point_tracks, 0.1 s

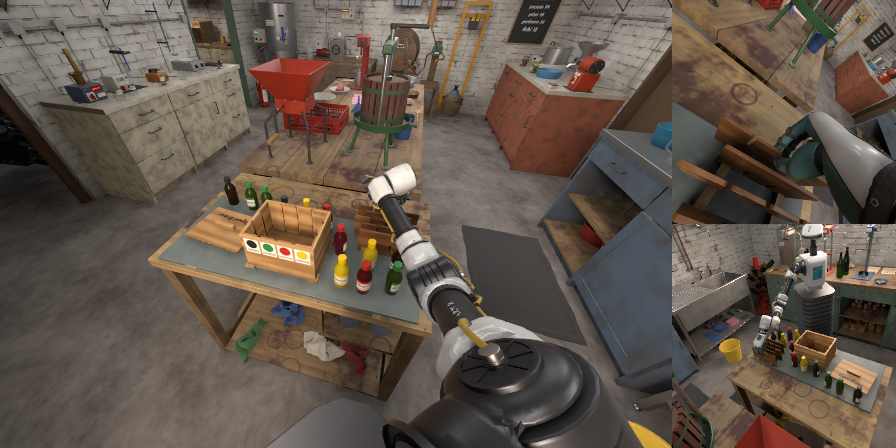R 188 -49 890, -2 74 67, 26 -64 72, 2, tips 15 37 125, 24 54 126, 6 54 126, -10 40 66, -21 39 59. Base. Head -35 40. Camera 664, 2 -74 -67
0: (392.9, 181.0, 0.810)
1: (386.8, 211.4, 0.883)
2: (387.4, 207.8, 0.898)
3: (0.015, 0.037, 0.125)
4: (0.024, 0.054, 0.126)
5: (0.006, 0.054, 0.126)
6: (-0.010, 0.040, 0.066)
7: (-0.021, 0.039, 0.059)
base: (0.000, 0.000, 0.000)
head: (-0.603, 0.706)

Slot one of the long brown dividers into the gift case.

0: (392.9, 181.0, 0.810)
1: (386.8, 211.2, 0.883)
2: (387.4, 207.9, 0.898)
3: (0.017, 0.052, 0.120)
4: (0.023, 0.050, 0.124)
5: (0.006, 0.048, 0.123)
6: (-0.010, 0.040, 0.063)
7: (-0.021, 0.039, 0.057)
